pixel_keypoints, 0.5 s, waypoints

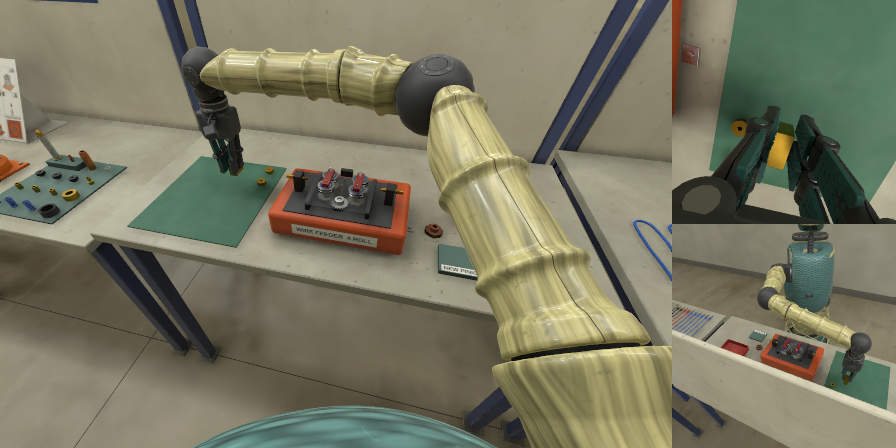R -279 -162 796, 0 71 70, -97 -16 17, 19. Base. Head -7 44. Camera 531, 0 -72 -70

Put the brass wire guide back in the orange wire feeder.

R415312383431388397419386395 B500500500
